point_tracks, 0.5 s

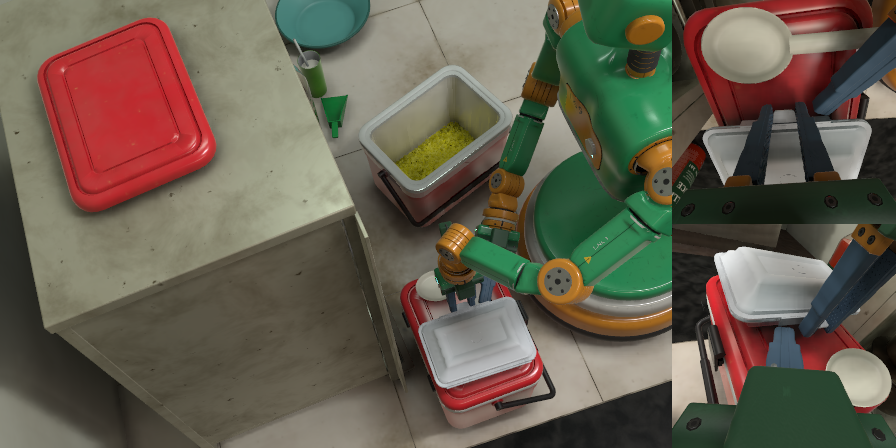R 290 144 1659, -20 98 -8, -98 -20 1, 0. L 243 156 1646, 17 54 83, 95 -33 2, 25. Camera 1807, -15 -46 -88
0: (495.5, 236.7, 1.669)
1: (489.1, 298.1, 1.659)
2: (479.0, 296.0, 1.659)
10: (457.9, 273.5, 1.547)
11: (472.2, 300.1, 1.646)
12: (450.1, 307.8, 1.645)

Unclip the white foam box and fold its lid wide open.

0: (495.4, 235.5, 1.661)
1: (489.2, 297.2, 1.650)
2: (479.1, 295.2, 1.651)
10: (457.9, 273.6, 1.546)
11: (466.1, 302.3, 1.646)
12: (456.3, 305.7, 1.645)
